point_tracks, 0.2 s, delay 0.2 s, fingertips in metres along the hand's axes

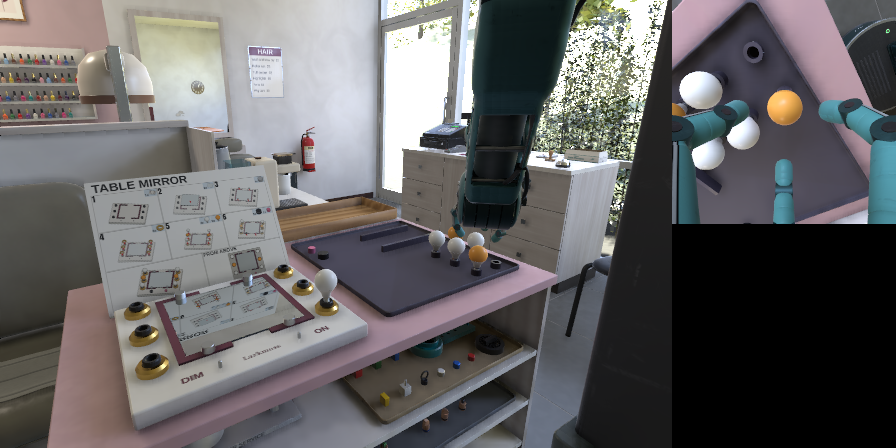R 353 17 934, 2 95 31, -55 27 -79, 73, tips 0 -44 152, 38 22 152, -39 23 153. Base. Camera 427, -2 -95 -30
0: (484.4, 181.6, 0.897)
1: (484.0, 224.8, 0.971)
2: (474.7, 235.5, 0.898)
3 thumb: (0.000, -0.044, 0.152)
4 index: (0.038, 0.022, 0.152)
5 middle: (-0.039, 0.023, 0.153)
base: (0.000, 0.000, 0.000)

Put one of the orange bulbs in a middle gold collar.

0: (483.6, 187.3, 0.903)
1: (482.9, 230.2, 0.974)
2: (474.1, 240.6, 0.905)
3 thumb: (0.000, -0.041, 0.153)
4 index: (0.035, 0.021, 0.153)
5 middle: (-0.035, 0.020, 0.153)
